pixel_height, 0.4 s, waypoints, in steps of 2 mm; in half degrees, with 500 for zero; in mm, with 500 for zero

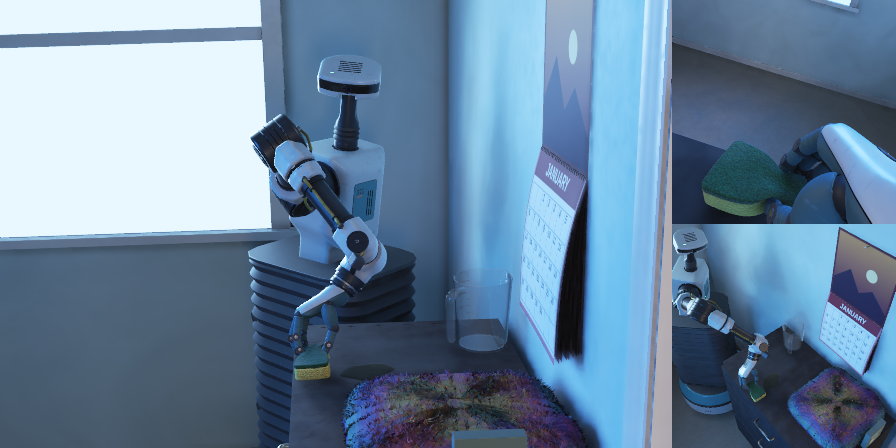R -63 702 1692, -2 91 -42, -100 0 4, 20, tips 17 31 122, 20 67 125, 4 66 125, -13 65 122, -28 65 110. Camera 1605, -1 25 97, 100 3 0

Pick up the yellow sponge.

R318339465503469501494t498500500i500495499m501496500r501494500l500497500
